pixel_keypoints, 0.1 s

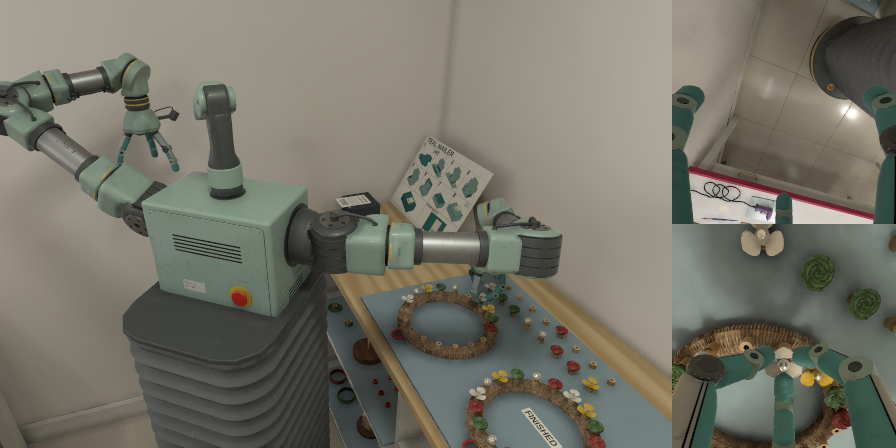R 388 190 1260, 1 88 48, 30 45 -84, 19, tips 0 -18 146, 15 9 146, -15 9 146. L -504 -164 1279, 1 88 47, 94 15 -30, 142, tips 0 82 147, 71 -41 147, -71 -41 147. Base. Camera 1657, -1 -88 -48

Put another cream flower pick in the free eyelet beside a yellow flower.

R650548500640600495646609505t500504499i494497498m506497498 L305343500339413500290403500 B500500500
